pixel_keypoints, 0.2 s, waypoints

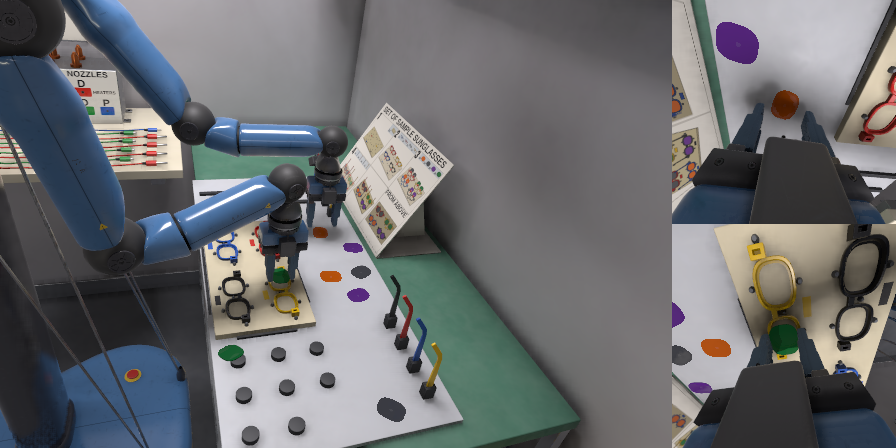R -121 106 1004, -13 83 54, -94 7 -33, 38. L -37 -9 1207, -12 83 54, -96 3 -27, 55. Base. Camera 1503, 13 -83 -54

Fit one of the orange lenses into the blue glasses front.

R448506502454572501433576504 L489445509470505508497503509 B500500500
